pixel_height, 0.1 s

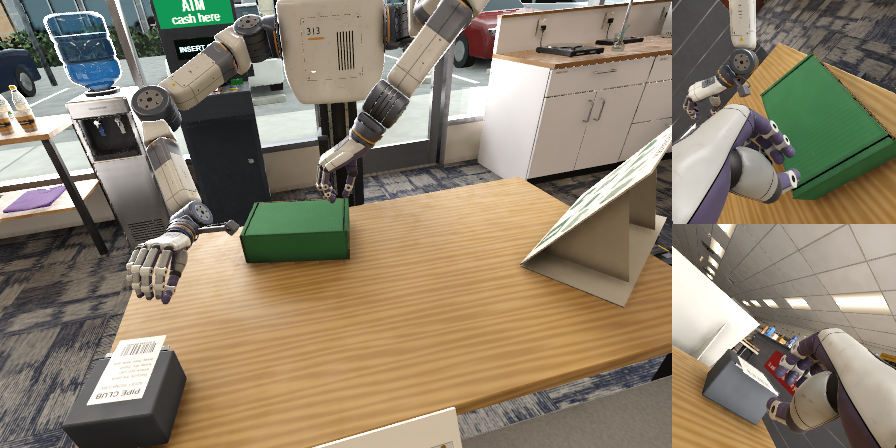R -350 429 489, -4 56 -82, 6 -82 -57, 24, tips 15 27 124, 21 67 125, 4 66 125, -13 67 122, -27 68 110. L -19 371 736, 0 100 -1, 100 0 -3, 13, tips 15 -33 124, 21 -61 125, 4 -61 125, -13 -62 122, -28 -63 110. Base. Camera 528, -4 53 85, 100 7 0

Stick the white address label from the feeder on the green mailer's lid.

R156301093500500500501t500500500i500500501m500500500r500500500l500500500 L338192156500500500501t500500500i500500500m500500501r500500500 B500500500
